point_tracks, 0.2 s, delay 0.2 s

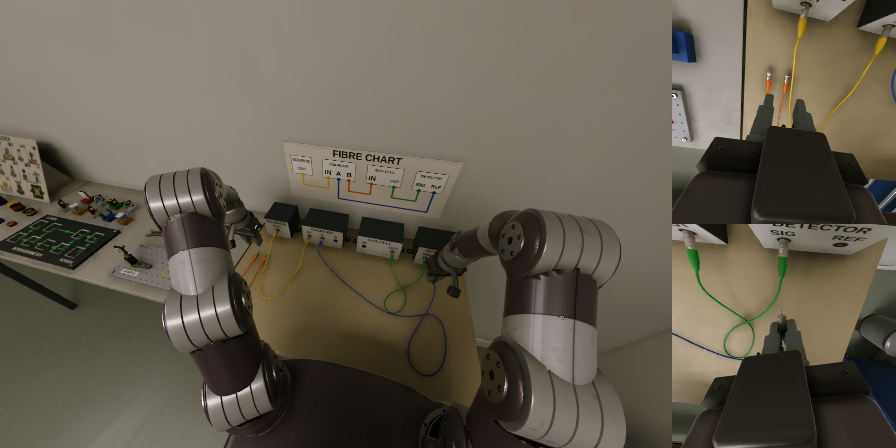R 317 175 734, -1 55 84, 100 0 2, 11. L -288 58 787, 4 55 83, 97 18 -17, 30. Base. Camera 1609, 0 -71 -71
0: (447.6, 261.6, 0.633)
1: (427.0, 276.3, 0.734)
2: (436.3, 276.3, 0.734)
10: (239.3, 220.4, 0.687)
11: (259.5, 240.9, 0.783)
12: (246.6, 238.2, 0.792)
base: (0.000, 0.000, 0.000)

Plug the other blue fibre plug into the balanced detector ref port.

0: (461.8, 256.0, 0.669)
1: (443.5, 270.3, 0.770)
2: (449.6, 271.3, 0.768)
10: (239.5, 220.3, 0.687)
11: (259.5, 240.9, 0.783)
12: (246.7, 238.2, 0.791)
